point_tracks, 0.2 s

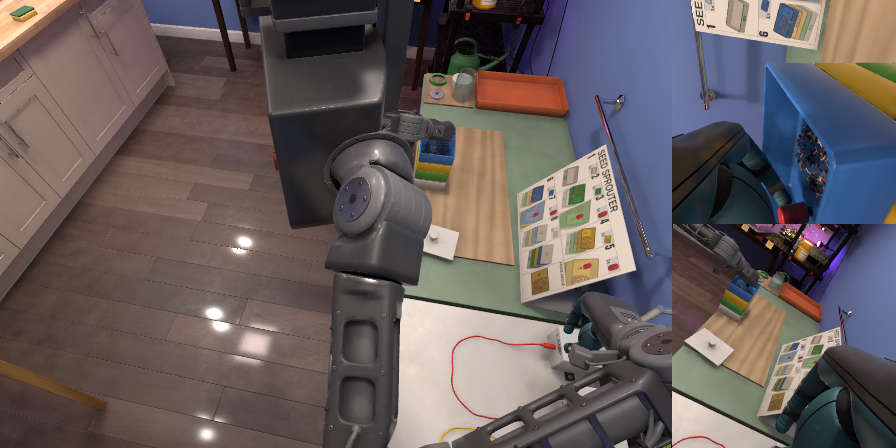R 365 175 581, 2 58 81, 33 -77 55, 6, tips 15 32 125, 16 62 126, 6 43 74, -10 40 66. L 345 -303 1263, 16 -27 95, -98 -15 13, 6, tips 16 -32 124, 16 -63 125, 7 -43 71, -10 -40 63. Base. Camera 1775, -2 -59 -81
0: (616.0, 304.9, 0.483)
1: (570.3, 344.2, 0.573)
2: (570.0, 328.4, 0.588)
3: (0.015, 0.032, 0.125)
4: (0.016, 0.062, 0.126)
5: (0.006, 0.043, 0.074)
6: (-0.010, 0.040, 0.066)
10: (441.1, 134.9, 1.149)
11: (433.5, 132.6, 1.265)
12: (441.4, 133.6, 1.261)
13: (0.016, -0.032, 0.124)
14: (0.016, -0.063, 0.125)
15: (0.007, -0.043, 0.071)
16: (-0.010, -0.040, 0.063)
base: (0.000, 0.000, 0.000)

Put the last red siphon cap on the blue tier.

0: (616.1, 304.9, 0.483)
1: (570.4, 344.2, 0.573)
2: (570.1, 328.3, 0.588)
3: (0.015, 0.031, 0.125)
5: (0.006, 0.043, 0.073)
6: (-0.010, 0.041, 0.066)
10: (440.9, 135.5, 1.151)
11: (433.6, 133.1, 1.267)
12: (441.1, 134.0, 1.263)
13: (0.016, -0.033, 0.123)
14: (0.016, -0.062, 0.124)
15: (0.006, -0.043, 0.071)
